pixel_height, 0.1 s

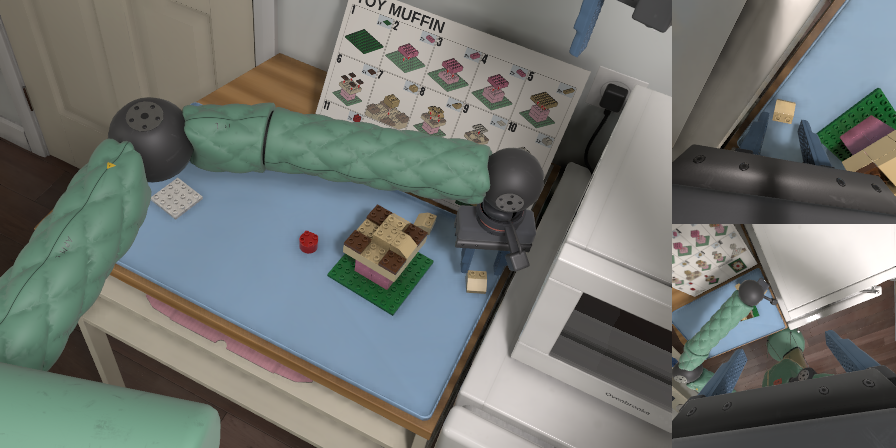R 315 498 579, 0 100 0, 79 0 -62, 110. L 282 1019 702, 0 100 0, -100 0 5, 42. Camera 1079, 4 79 61, 100 -5 0

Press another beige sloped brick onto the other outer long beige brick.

R636068581 L480267053
